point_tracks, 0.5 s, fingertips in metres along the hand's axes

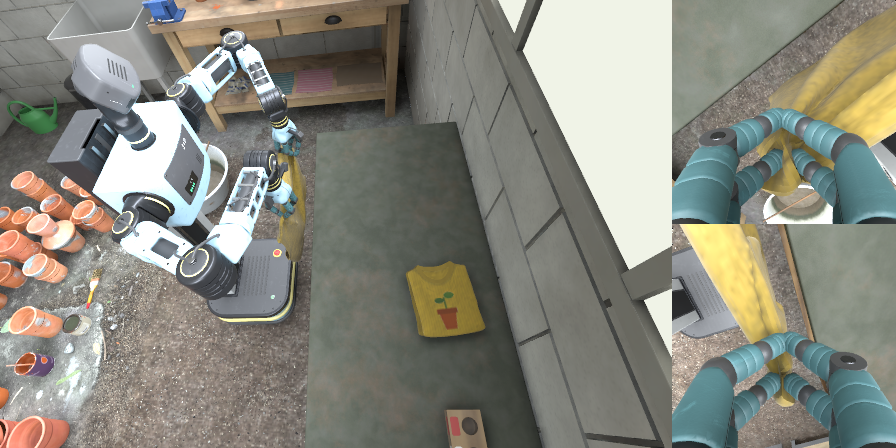R -155 -45 1007, 16 49 85, 94 17 -28, 0, tips 18 -4 131, 19 5 133, -19 6 129, -19 -10 131. L -162 -268 1187, 17 49 85, -59 74 -32, 0, tips 19 3 130, 19 -5 132, -19 -5 130, -19 12 131. Base. Camera 1805, -11 -50 -86
0: (272.5, 185.7, 0.905)
1: (282.2, 208.1, 1.010)
2: (288.0, 209.1, 1.004)
3 thumb: (0.018, -0.004, 0.131)
4 index: (0.019, 0.005, 0.133)
5 middle: (-0.019, 0.006, 0.129)
6 ring: (-0.019, -0.010, 0.131)
10: (280.7, 125.3, 1.084)
11: (289.2, 151.7, 1.183)
12: (292.6, 148.1, 1.190)
13 thumb: (0.019, 0.003, 0.130)
14 index: (0.019, -0.005, 0.132)
15 middle: (-0.019, -0.005, 0.130)
16 ring: (-0.019, 0.012, 0.131)
base: (0.000, 0.000, 0.000)

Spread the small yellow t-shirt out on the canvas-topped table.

0: (285.5, 190.1, 0.922)
1: (296.5, 211.5, 1.026)
2: (302.1, 212.3, 1.019)
3 thumb: (0.018, 0.025, 0.110)
4 index: (0.019, -0.038, 0.094)
5 middle: (-0.019, -0.030, 0.099)
6 ring: (-0.019, 0.030, 0.100)
10: (289.4, 130.6, 1.105)
11: (298.5, 156.0, 1.203)
12: (301.8, 152.3, 1.209)
13 thumb: (0.019, -0.024, 0.110)
14 index: (0.019, 0.037, 0.095)
15 middle: (-0.019, 0.032, 0.099)
16 ring: (-0.019, -0.028, 0.101)
